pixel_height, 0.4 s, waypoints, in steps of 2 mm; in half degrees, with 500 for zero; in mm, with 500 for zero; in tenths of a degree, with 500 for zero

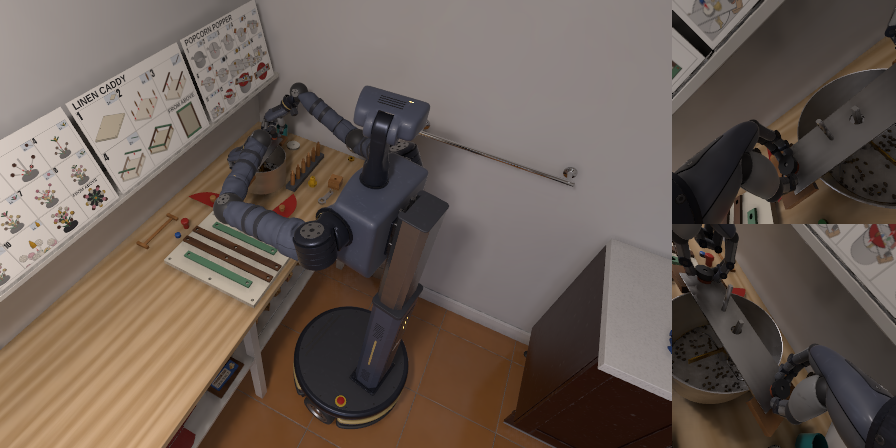R -192 1090 1458, 0 100 0, -100 0 -6, 25, tips 15 26 125, 24 64 126, 6 68 126, -10 40 66, -22 39 59. L -289 1091 1222, 0 100 0, 90 0 -45, 24, tips 15 -25 124, 24 -64 126, 6 -63 126, -10 -40 66, -21 -39 59. Base. Camera 2090, 5 75 66, 100 -7 0

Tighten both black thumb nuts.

R273133500501543500481t503524493i499491497m499489496r500500497l501501496 L242169500500543500481t502468489i497516493m500514493r500500495l501500497 B500500500
